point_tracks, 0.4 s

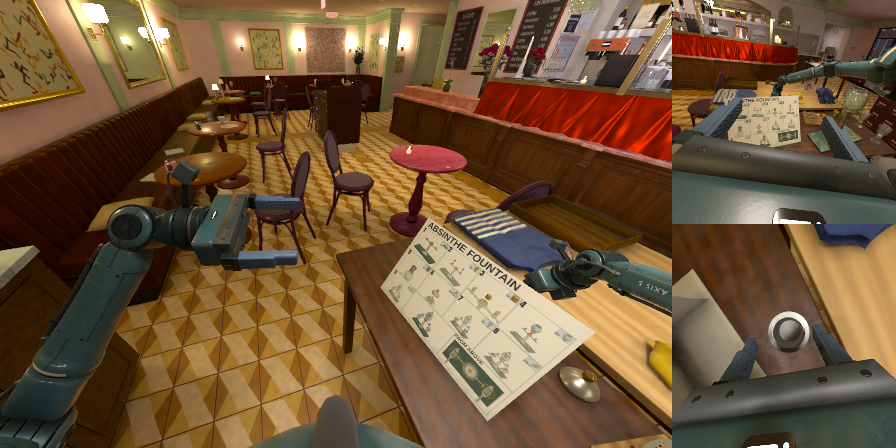R 550 190 663, -2 50 87, 100 -4 5, 76. L -70 5 356, 99 0 12, 9 67 -74, 110. Base. Head 0 36. Camera 1439, 0 -81 -59
0: (562.9, 276.6, 0.559)
1: (510.2, 289.8, 0.660)
2: (541.9, 287.9, 0.665)
10: (208.1, 226.6, 0.342)
11: (287.3, 259.5, 0.308)
12: (292.2, 201.3, 0.404)
base: (0.000, 0.000, 0.000)
head: (0.000, 0.629)

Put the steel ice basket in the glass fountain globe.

0: (559.0, 278.8, 0.570)
1: (507.7, 291.4, 0.672)
2: (538.9, 289.6, 0.677)
10: (208.3, 226.5, 0.342)
11: (287.5, 259.5, 0.308)
12: (292.4, 201.3, 0.404)
